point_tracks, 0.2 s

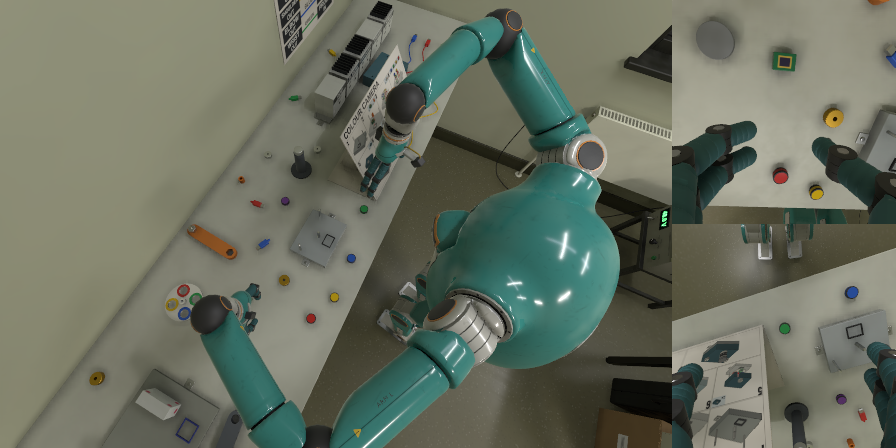R 126 -136 800, -2 39 92, -66 69 -30, 126, tips 0 -75 146, 12 74 147, -12 74 147. L -215 220 804, 7 22 97, 25 -95 20, 44, tips 0 31 145, 12 -30 147, -12 -30 147. Base. Camera 969, 2 -39 -92
0: (392.7, 141.2, 0.689)
1: (400.5, 152.7, 0.822)
2: (366.1, 189.1, 0.778)
3: (0.000, -0.075, 0.146)
4: (0.012, 0.074, 0.147)
5: (-0.012, 0.074, 0.147)
10: (234.4, 310.3, 0.687)
11: (256.0, 295.6, 0.810)
12: (248.5, 320.3, 0.797)
13: (0.000, 0.031, 0.145)
14: (0.012, -0.030, 0.147)
15: (-0.012, -0.030, 0.147)
base: (0.000, 0.000, 0.000)

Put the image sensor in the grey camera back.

0: (392.5, 141.4, 0.690)
1: (400.5, 153.0, 0.823)
2: (366.1, 189.3, 0.778)
10: (233.3, 306.0, 0.706)
11: (254.7, 292.8, 0.829)
12: (247.5, 316.9, 0.815)
13: (0.000, 0.031, 0.146)
